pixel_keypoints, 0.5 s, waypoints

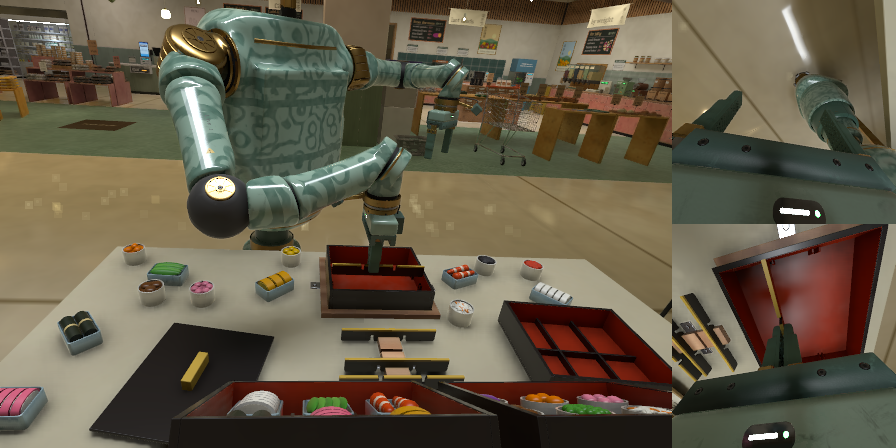R 75 82 723, -6 90 42, -6 -43 90, 3. L 303 -217 1081, -7 90 42, -62 29 -73, 110. Base. Camera 447, 7 -91 -42

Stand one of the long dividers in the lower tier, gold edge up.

R541502521535585523533578515 L607329500 B500500500
